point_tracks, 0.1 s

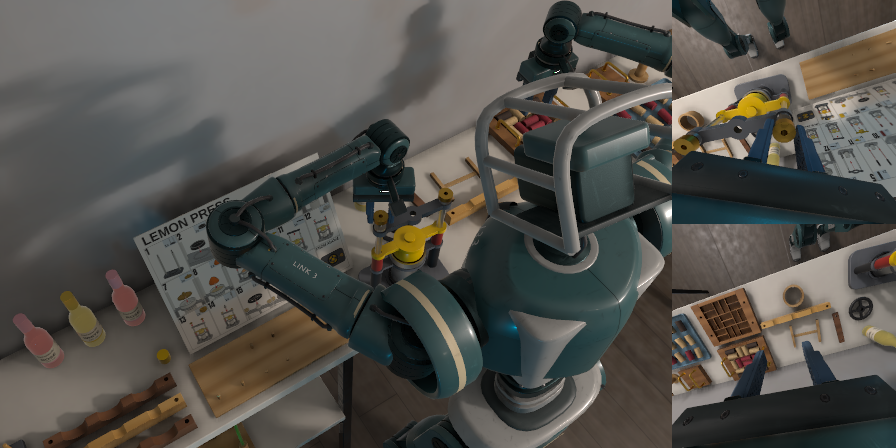R 426 -256 1397, 1 58 81, -89 38 -26, 50. L 87 -15 1274, 1 59 81, -100 1 0, 29. Base. Camera 1321, -1 -58 -81
0: (549.5, 58.4, 1.300)
1: (548.5, 97.3, 1.406)
2: (521.9, 108.2, 1.388)
10: (383.0, 175.1, 1.177)
11: (367.1, 215.2, 1.274)
12: (392.3, 214.9, 1.274)
base: (0.000, 0.000, 0.000)

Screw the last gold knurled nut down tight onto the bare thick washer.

0: (549.6, 58.4, 1.300)
1: (548.5, 97.3, 1.406)
2: (521.9, 108.2, 1.388)
10: (382.9, 178.4, 1.184)
11: (369.9, 217.9, 1.281)
12: (389.3, 217.7, 1.281)
